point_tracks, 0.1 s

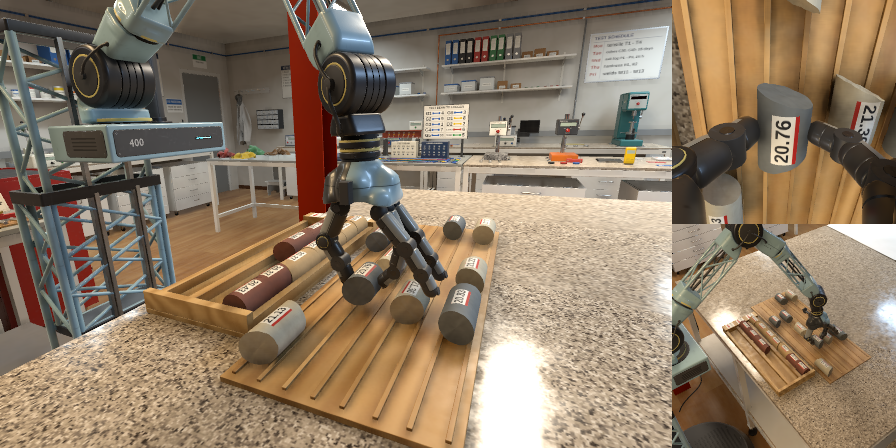R 46 75 582, 6 97 24, 90 5 -43, 38, tips 0 -32 175, 30 108 170, 0 30 177, -30 108 170. Base. Camera 301, -3 -96 -27
0: (360.9, 195.7, 0.553)
1: (347.4, 269.1, 0.595)
2: (382.2, 272.9, 0.570)
3: (0.000, -0.032, 0.175)
4: (0.030, 0.108, 0.170)
5: (0.000, 0.030, 0.177)
6: (-0.030, 0.108, 0.170)
base: (0.000, 0.000, 0.000)

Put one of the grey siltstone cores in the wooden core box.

0: (347.7, 170.5, 0.560)
1: (339.8, 244.9, 0.600)
2: (364.1, 247.7, 0.578)
3: (0.000, -0.005, 0.166)
4: (0.030, 0.107, 0.171)
5: (0.000, -0.009, 0.160)
6: (-0.030, 0.100, 0.174)
